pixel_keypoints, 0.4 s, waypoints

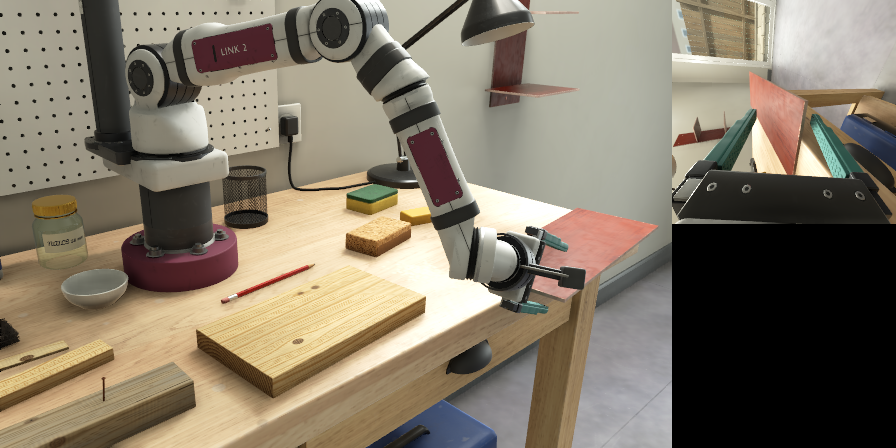R 300 75 840, 62 17 76, -30 95 3, 80. Camera 381, 0 -94 -34

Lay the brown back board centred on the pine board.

R688561529730527526709626525
